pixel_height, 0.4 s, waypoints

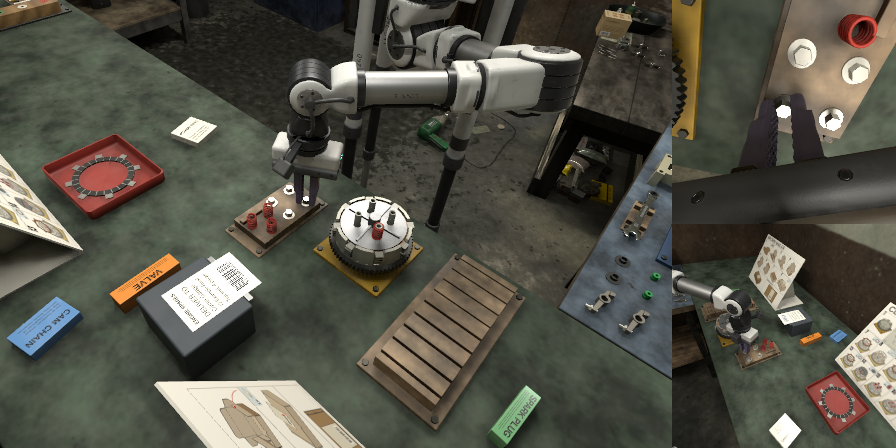R -15 574 582, -1 100 0, -98 -1 19, 13. Base. Camera 610, 5 74 67, 100 -7 0

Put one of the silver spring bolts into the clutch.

R305194041500500500487 B500500500
